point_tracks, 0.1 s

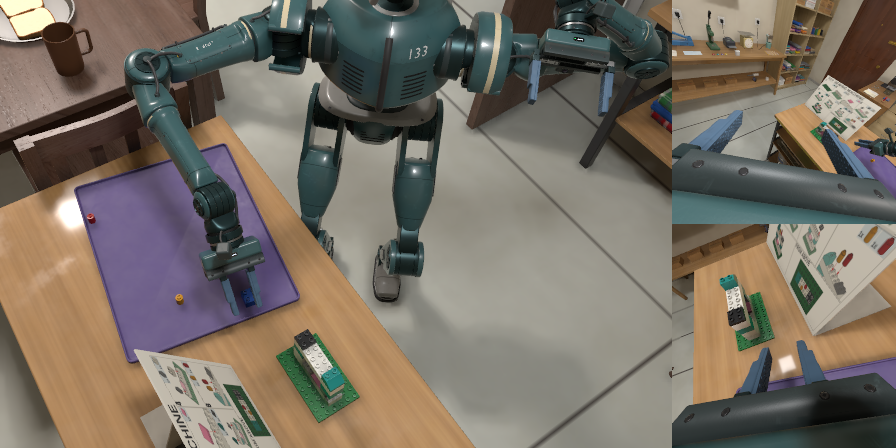R -172 154 1277, 25 94 23, -91 31 -28, 36. L 396 -208 1142, -18 96 -23, -98 -18 3, 110. Base. Camera 1264, 6 -56 -82
0: (227.1, 245.0, 1.249)
1: (258.9, 298.5, 1.285)
2: (231.3, 308.5, 1.270)
10: (573.6, 38.5, 1.170)
11: (529.1, 94.6, 1.144)
12: (604.7, 107.6, 1.140)
base: (0.000, 0.000, 0.000)

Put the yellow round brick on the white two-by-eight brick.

0: (206.0, 236.4, 1.272)
1: (235.5, 290.8, 1.305)
2: (207.6, 299.1, 1.291)
10: (573.5, 38.5, 1.170)
11: (529.1, 94.7, 1.144)
12: (604.7, 107.7, 1.140)
